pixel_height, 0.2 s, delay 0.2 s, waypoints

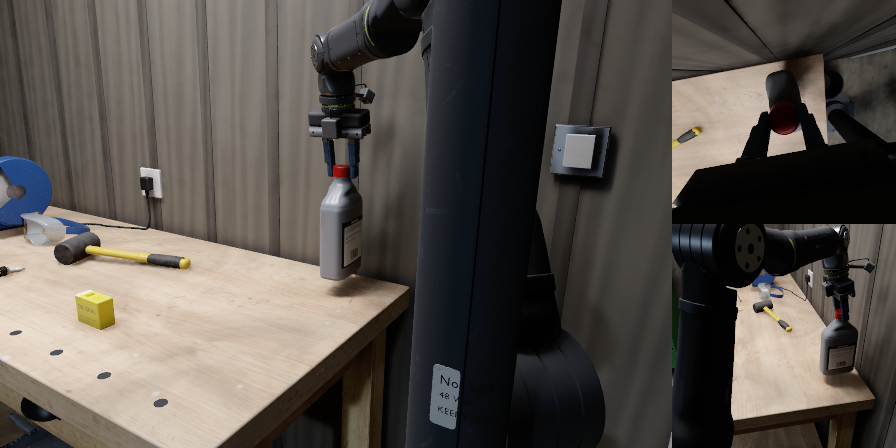R 16 141 960, 9 98 19, 90 0 -43, 38. Camera 394, 0 25 97, 100 -2 0

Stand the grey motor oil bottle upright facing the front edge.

R310169262500459500462
